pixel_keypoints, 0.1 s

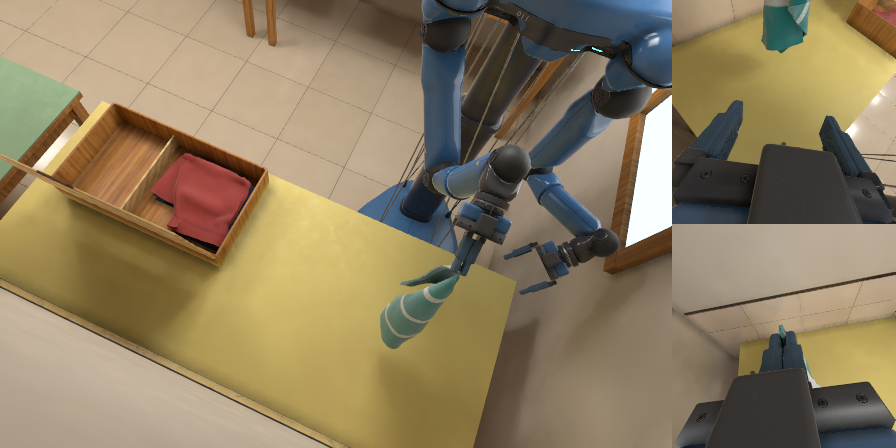R 247 87 841, -40 91 10, -91 -41 8, 6. L 503 139 1177, -84 40 37, -28 -90 35, 94. Base. Camera 1403, 9 -38 -92

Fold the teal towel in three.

R648481499630568498615558499 L722549500669545500687601500 B500500500
